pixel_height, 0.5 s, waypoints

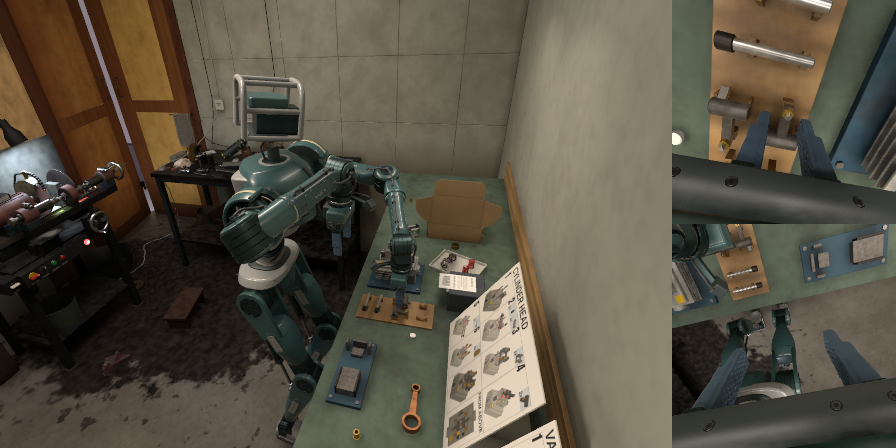R -14 567 869, -1 100 1, -29 1 -96, 80. L 162 845 941, 0 100 0, 29 0 96, 30. Base. Camera 882, -3 51 86, 100 6 0

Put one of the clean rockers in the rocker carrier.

R341241314500500500500 L399298036500499500470 B500500500
